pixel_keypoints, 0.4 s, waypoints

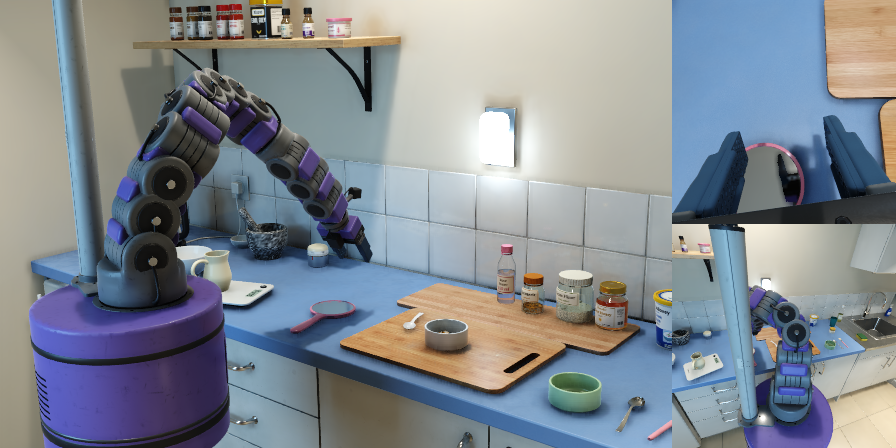R 45 72 2055, 35 63 69, 85 9 -52, 64. Base. Camera 1613, -3 -97 -24

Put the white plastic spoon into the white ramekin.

R559535451555583449582587457 B500500500
